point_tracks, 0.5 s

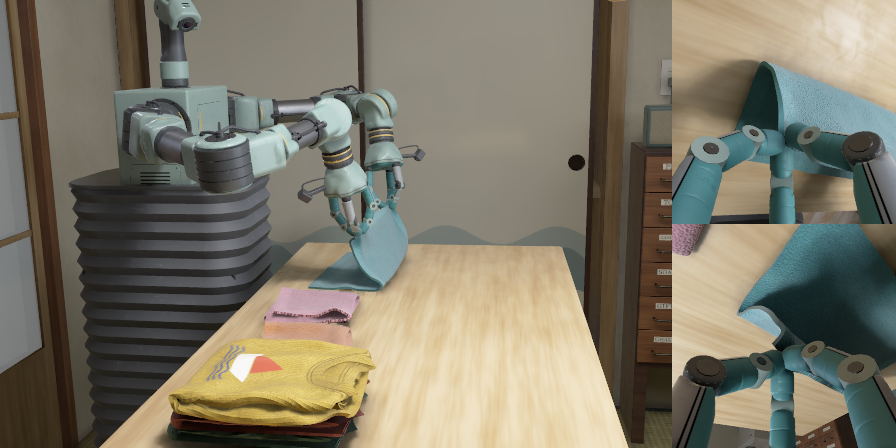R 45 13 1659, 25 89 39, 7 -42 91, 0, tips 0 -7 143, 8 2 143, -8 3 144. L 126 -45 1927, 11 99 -10, 63 -14 -77, 2, tips 0 10 145, 3 -6 142, -7 -6 143. Base. Camera 1290, -3 -98 -20
0: (342.3, 175.9, 1.613)
1: (356.6, 231.2, 1.650)
2: (357.0, 227.1, 1.669)
3: (0.000, -0.007, 0.143)
4: (0.008, 0.002, 0.143)
5: (-0.008, 0.003, 0.144)
10: (382.2, 154.6, 1.938)
11: (390.9, 203.4, 1.918)
12: (384.7, 204.9, 1.935)
13: (0.000, 0.010, 0.145)
14: (0.003, -0.006, 0.142)
15: (-0.007, -0.006, 0.143)
base: (0.000, 0.000, 0.000)

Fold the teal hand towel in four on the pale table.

0: (321.8, 188.4, 1.631)
1: (340.8, 243.2, 1.660)
2: (341.5, 236.8, 1.689)
3: (0.000, 0.007, 0.134)
4: (-0.015, -0.008, 0.126)
5: (0.014, -0.008, 0.126)
10: (364.9, 165.2, 1.957)
11: (378.3, 212.2, 1.930)
12: (370.1, 215.0, 1.954)
13: (0.000, -0.010, 0.133)
14: (-0.012, 0.007, 0.127)
15: (0.014, 0.008, 0.127)
